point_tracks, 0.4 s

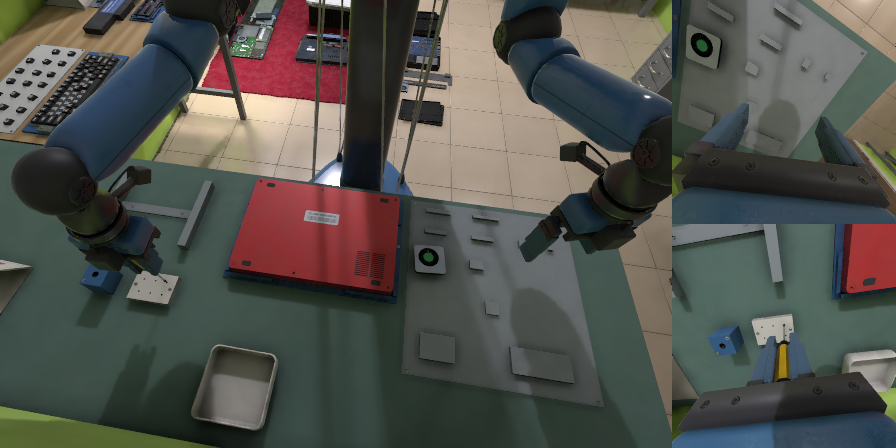R -313 67 584, -2 51 86, 99 10 -4, 18. L 358 37 565, -2 52 86, 99 -11 9, 94. Base. Camera 633, 2 -52 -86
0: (106.4, 227.1, 0.481)
1: (134.7, 262.2, 0.585)
2: (156.8, 264.5, 0.583)
10: (609.5, 204.0, 0.463)
11: (591.3, 242.0, 0.571)
12: (524.8, 250.5, 0.560)
base: (0.000, 0.000, 0.000)

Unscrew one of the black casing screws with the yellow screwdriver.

0: (107.5, 228.1, 0.484)
1: (140.5, 263.4, 0.587)
2: (152.2, 264.6, 0.587)
10: (609.4, 204.1, 0.463)
11: (591.2, 242.0, 0.571)
12: (524.8, 250.5, 0.560)
